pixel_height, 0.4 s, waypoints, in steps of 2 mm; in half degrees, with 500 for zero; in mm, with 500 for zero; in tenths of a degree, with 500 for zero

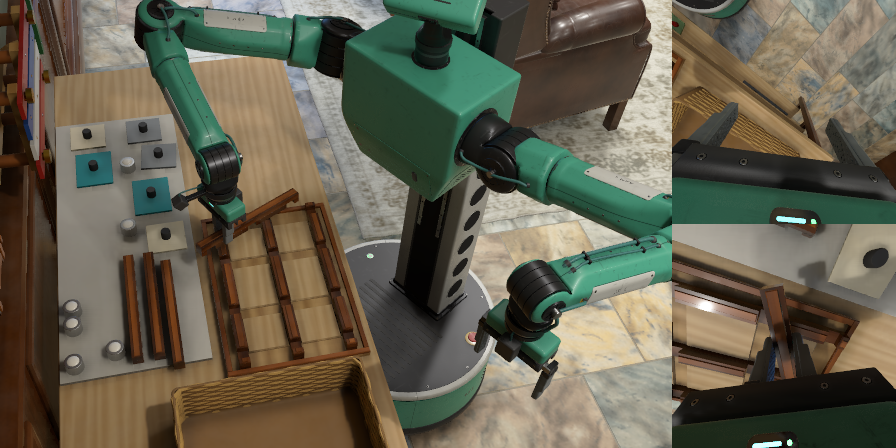R -182 1324 1173, 0 100 0, -66 0 75, 21. L 341 1135 729, 0 100 0, 70 0 -72, 110. Base. Camera 2195, 4 74 67, 100 -5 0

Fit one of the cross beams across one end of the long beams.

R233209432500550500479 L508366530500500500500 B500500500
